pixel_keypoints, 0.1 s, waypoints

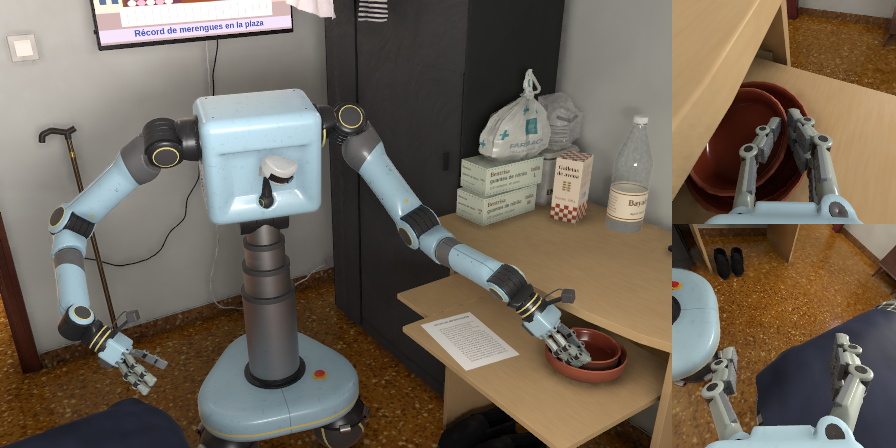R -420 362 1479, 81 57 10, 2 15 -99, 104. L 542 295 1367, 70 71 -11, -58 46 -68, 9. Camera 876, -3 -92 -40

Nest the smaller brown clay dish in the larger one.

R281684501 L704634497742700496747687499
